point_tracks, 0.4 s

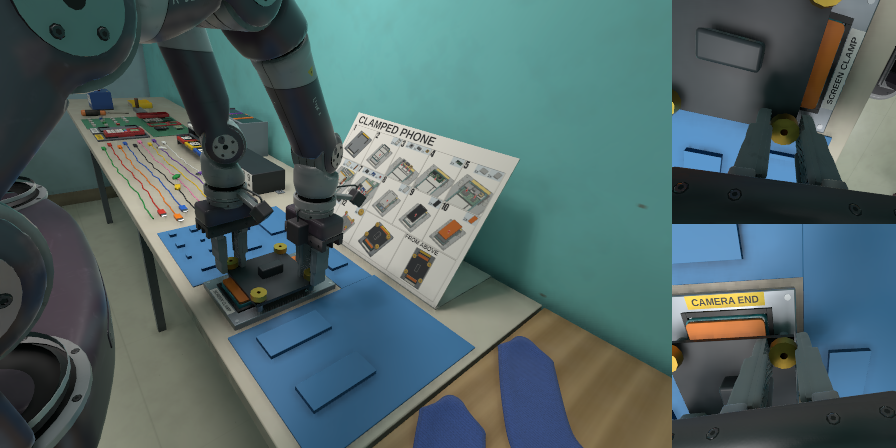R -45 88 649, -7 89 45, 71 37 -60, 25. L -193 69 662, -8 89 45, -74 25 -62, 26. Base. Camera 421, 8 -89 -46
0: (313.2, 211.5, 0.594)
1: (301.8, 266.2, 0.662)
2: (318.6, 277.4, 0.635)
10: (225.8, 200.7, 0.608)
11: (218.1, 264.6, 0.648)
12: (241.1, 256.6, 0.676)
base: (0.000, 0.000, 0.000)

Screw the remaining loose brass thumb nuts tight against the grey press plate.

0: (314.2, 211.5, 0.594)
1: (310.8, 268.5, 0.657)
2: (310.4, 275.0, 0.640)
10: (225.7, 200.5, 0.608)
11: (224.1, 260.0, 0.662)
12: (235.2, 260.6, 0.663)
